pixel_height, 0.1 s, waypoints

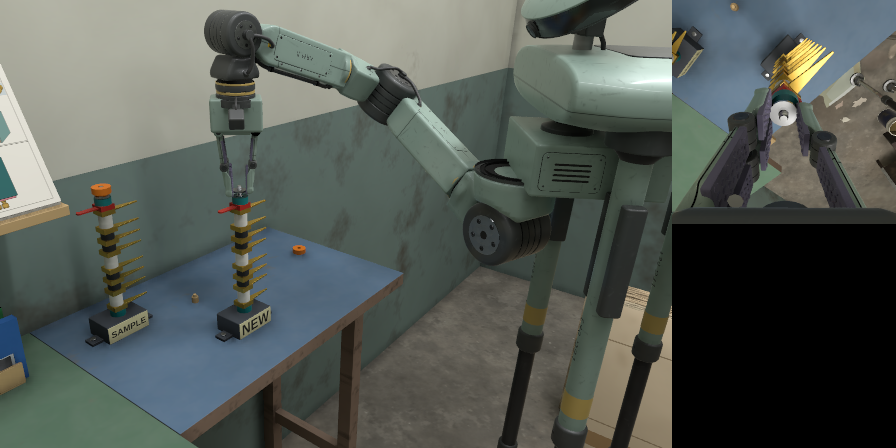R -158 320 936, 0 100 0, 99 0 16, 21. Base. Camera 608, 1 39 92, 100 -3 0

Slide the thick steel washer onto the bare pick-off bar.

R238184283500500500491 B500500500
